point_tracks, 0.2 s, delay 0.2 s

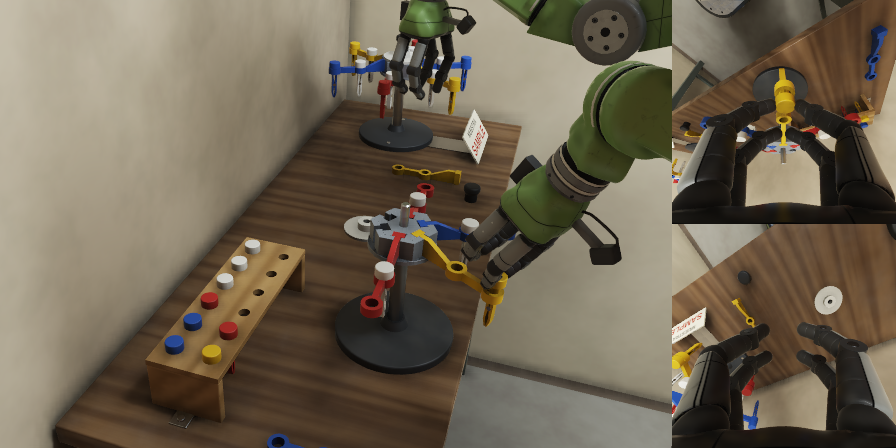R 147 -240 1183, -3 85 52, -70 36 -62, 29, tips 18 -23 146, 18 22 146, -18 23 146, -18 -23 146. L 181 44 797, -37 59 72, -74 28 -61, 18, tips 18 18 147, 18 -16 145, -18 -9 143, -18 9 144. Base. Camera 647, 3 -85 -52
0: (426.8, 14.8, 1.120)
1: (428.3, 81.5, 1.198)
2: (410.7, 88.1, 1.168)
3: (0.018, -0.023, 0.146)
4: (0.018, 0.022, 0.146)
5: (-0.018, 0.023, 0.146)
6: (-0.018, -0.023, 0.146)
10: (550.8, 197.6, 0.711)
11: (479.5, 266.0, 0.786)
12: (499.2, 255.8, 0.809)
13: (0.018, 0.018, 0.147)
14: (0.018, -0.016, 0.145)
15: (-0.018, -0.009, 0.143)
16: (-0.018, 0.009, 0.144)
base: (0.000, 0.000, 0.000)

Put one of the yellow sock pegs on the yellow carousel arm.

0: (427.4, 15.7, 1.125)
1: (429.9, 81.7, 1.206)
2: (410.3, 89.3, 1.170)
3: (0.018, -0.029, 0.146)
4: (0.018, 0.028, 0.146)
5: (-0.018, 0.029, 0.146)
6: (-0.018, -0.029, 0.146)
10: (549.7, 200.4, 0.713)
11: (482.5, 266.3, 0.792)
12: (494.5, 260.0, 0.807)
13: (0.018, 0.015, 0.146)
14: (0.018, -0.012, 0.144)
